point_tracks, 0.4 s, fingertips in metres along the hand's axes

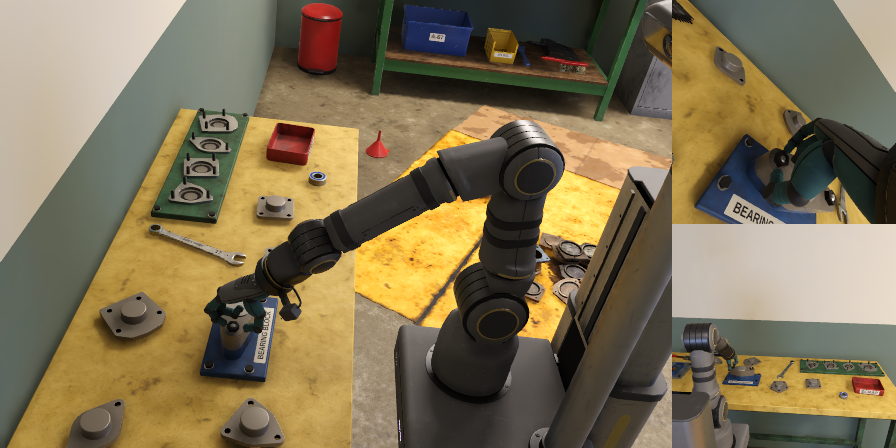R -160 166 1064, -13 80 58, -97 -22 9, 15, tips 14 20 90, 14 59 92, 5 37 62. Base. Camera 836, 11 -81 -58
0: (237.4, 270.0, 0.994)
1: (244.7, 330.2, 1.063)
2: (223.3, 325.0, 1.066)
3 thumb: (0.014, 0.020, 0.090)
4 index: (0.014, 0.059, 0.092)
5 middle: (0.005, 0.037, 0.062)
base: (0.000, 0.000, 0.000)

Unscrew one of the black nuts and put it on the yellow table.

0: (236.0, 270.3, 0.992)
1: (237.7, 334.5, 1.052)
2: (229.5, 318.9, 1.076)
3 thumb: (0.013, 0.020, 0.090)
5 middle: (0.005, 0.037, 0.063)
